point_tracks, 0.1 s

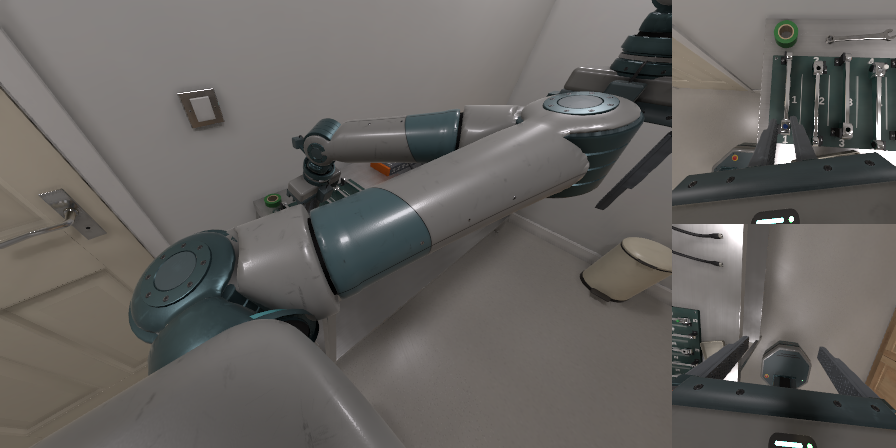R 396 -76 403, 0 73 68, 59 55 -59, 128. L -86 -22 645, -25 52 81, 68 -51 54, 24. Camera 516, 0 -73 -69
0: (610.9, 109.0, 0.321)
1: (511.5, 164.5, 0.447)
2: (608.8, 201.1, 0.360)
10: (312.3, 188.2, 0.547)
11: (310.8, 211.6, 0.657)
12: (299.3, 219.1, 0.633)

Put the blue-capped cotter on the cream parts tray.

0: (611.2, 109.0, 0.321)
1: (511.6, 164.5, 0.447)
2: (608.9, 201.1, 0.360)
10: (312.6, 189.6, 0.550)
11: (311.1, 212.6, 0.659)
12: (299.6, 220.2, 0.636)
